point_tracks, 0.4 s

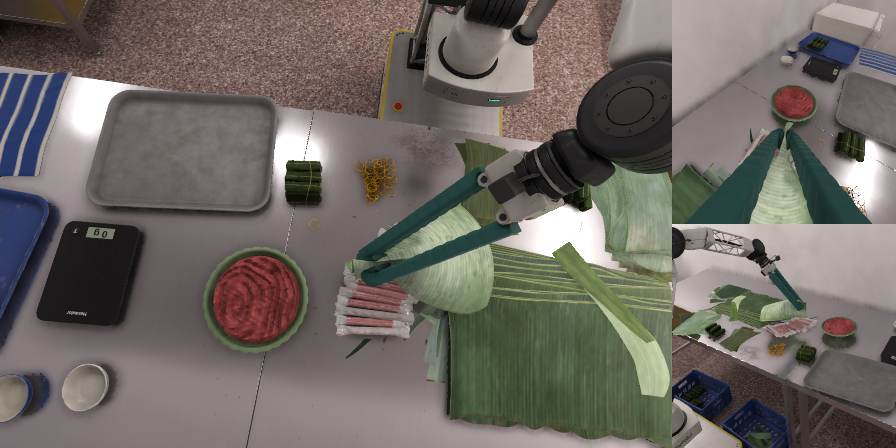R 69 75 630, -55 42 72, -31 -90 29, 2. Camera 789, 2 -31 -95
0: (422.5, 238.5, 0.544)
1: (375.6, 270.4, 0.627)
2: (371.4, 258.9, 0.633)

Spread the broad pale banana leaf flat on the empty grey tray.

0: (366.1, 208.5, 0.557)
1: (325.6, 240.5, 0.641)
2: (323.0, 230.3, 0.647)
